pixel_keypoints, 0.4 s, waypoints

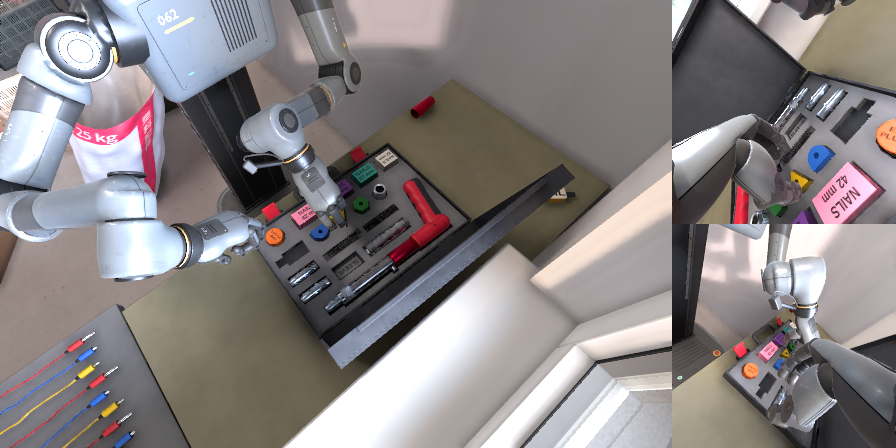R -180 44 654, 8 46 89, 71 -65 27, 40, tips 17 18 124, 26 75 125, 6 75 124, -13 40 66. L -16 -26 779, 27 33 90, -51 -75 43, 44, tips 17 -16 124, 26 -77 125, 6 -77 124, -13 -40 64. Base. Camera 758, -7 -45 -89

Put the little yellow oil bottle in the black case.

R378487500388551499417516501t500500500i500500500m500500500r500500500 L509389546521418537523457532t500501500i500500500m500499500r500500502 B500500500
